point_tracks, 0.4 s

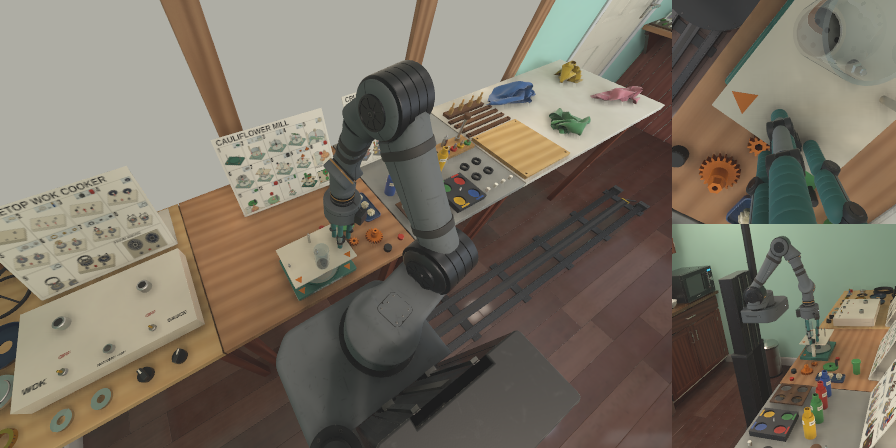R 16 44 844, 0 57 82, -91 34 -24, 36. Base. Head -31 55. Camera 837, 0 -57 -82
0: (340.6, 214.5, 0.746)
1: (347.7, 233.7, 0.851)
2: (331.8, 239.8, 0.838)
base: (0.000, 0.000, 0.000)
head: (-0.543, 0.966)

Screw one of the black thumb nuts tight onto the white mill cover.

0: (340.6, 214.3, 0.746)
1: (344.6, 234.7, 0.849)
2: (334.9, 238.6, 0.840)
head: (-0.542, 0.966)
